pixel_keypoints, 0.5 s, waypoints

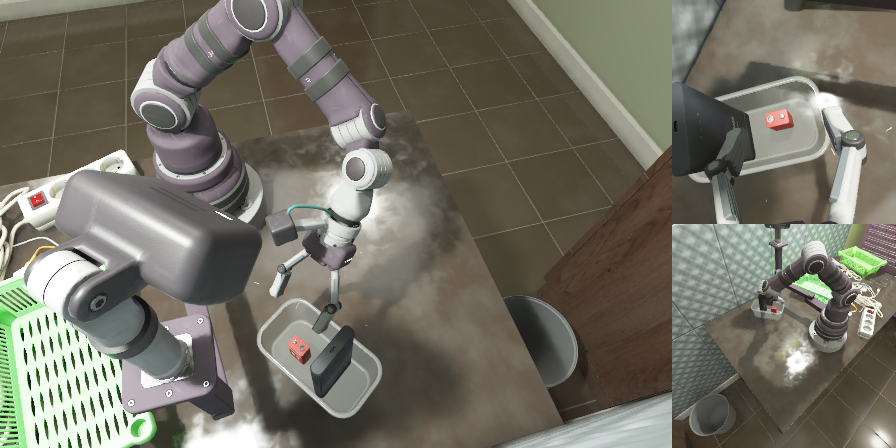R -44 98 522, -40 82 40, -76 -55 35, 59. Camera 1363, 0 -53 -85

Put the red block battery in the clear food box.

R490414386485602382411514411
